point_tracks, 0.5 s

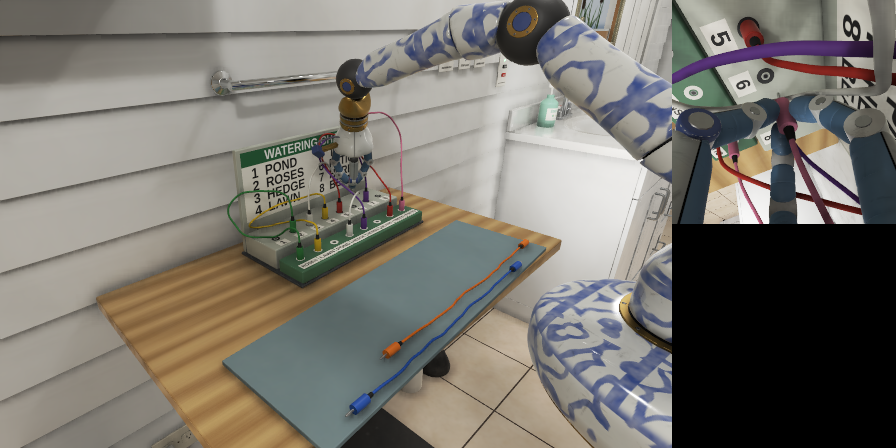R 38 -105 998, 0 70 71, -3 -71 70, 9, tips 0 -12 145, 12 6 146, -11 5 146. Base. Camera 446, -1 -91 -42
0: (352.4, 135.6, 0.912)
1: (351.4, 182.7, 0.987)
2: (350.8, 174.9, 1.008)
3: (0.000, -0.012, 0.145)
4: (0.012, 0.006, 0.146)
5: (-0.011, 0.005, 0.146)
base: (0.000, 0.000, 0.000)

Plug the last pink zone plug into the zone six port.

0: (352.2, 139.7, 0.917)
1: (351.5, 185.3, 0.995)
2: (351.0, 179.9, 1.009)
3: (0.000, -0.004, 0.141)
4: (-0.001, -0.001, 0.139)
5: (0.002, -0.001, 0.139)
